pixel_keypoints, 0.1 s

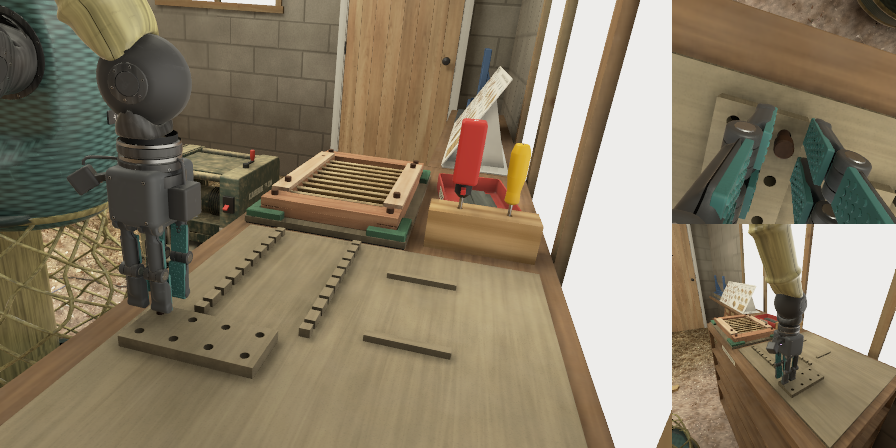R -204 73 561, -8 93 36, 26 -33 91, 23. Base. Camera 344, 7 -93 -36

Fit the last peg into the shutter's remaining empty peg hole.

R317444500318598519329586481 B500500500
